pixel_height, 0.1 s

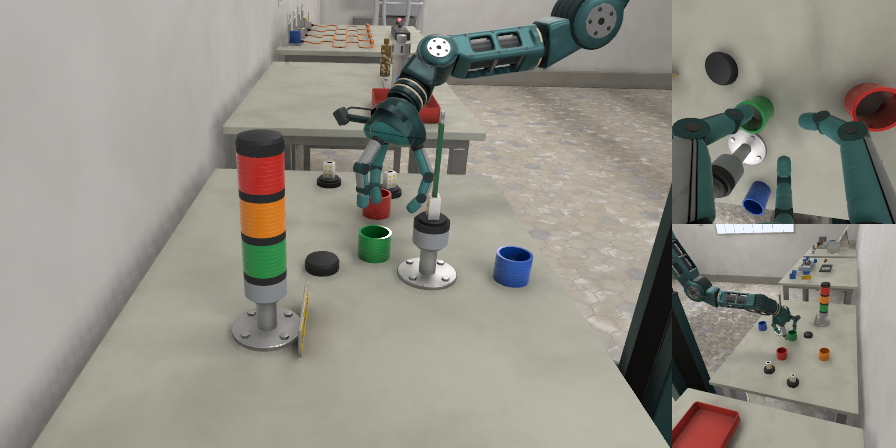R 84 350 850, -14 97 -21, 69 25 68, 66, tips 0 -48 153, 24 14 152, -42 24 152. Base. Camera 424, 1 42 91, 100 -2 0

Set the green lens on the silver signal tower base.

R382198078478522488501t500500500i500500500m500500500 B500500500
